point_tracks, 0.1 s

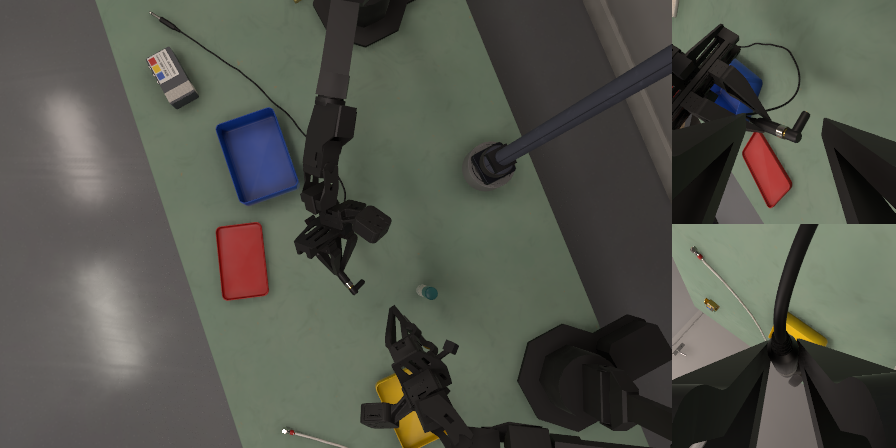R 6 81 779, 15 84 52, 62 -49 61, 14. L 101 153 691, -29 -64 72, 50 54 68, 40. Camera 932, -1 -9 -100
0: (327.8, 211.1, 0.716)
1: (332.4, 272.7, 0.768)
2: (343.9, 262.4, 0.789)
10: (430.8, 385.0, 0.606)
11: (404.5, 324.7, 0.712)
12: (389.7, 310.3, 0.671)

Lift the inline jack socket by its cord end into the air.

0: (330.4, 193.1, 0.706)
1: (336.2, 256.6, 0.758)
2: (344.4, 247.7, 0.778)
10: (418.4, 381.5, 0.619)
11: (392.5, 320.8, 0.722)
12: (386.8, 303.5, 0.677)
